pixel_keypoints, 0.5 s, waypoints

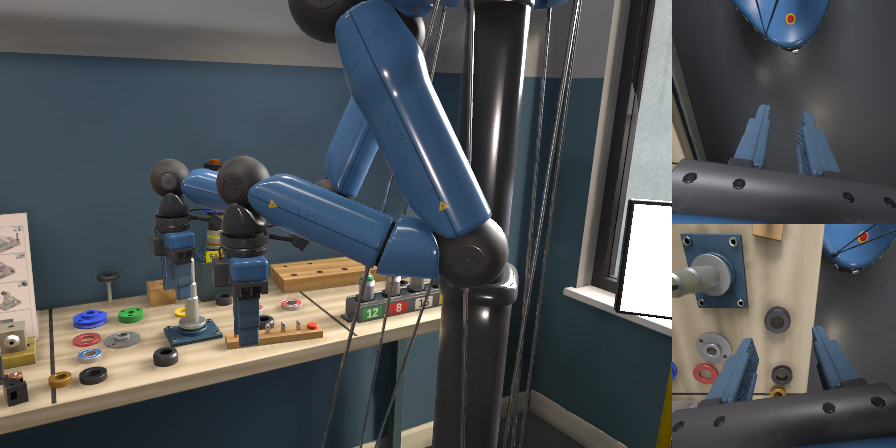R -323 130 1077, -1 97 24, 64 19 -75, 57. L -134 160 794, -2 97 23, 33 22 -92, 30. Base. Camera 548, 2 -97 -24

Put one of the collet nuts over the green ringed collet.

R329592521324665518341684523 L409543500 B500500500
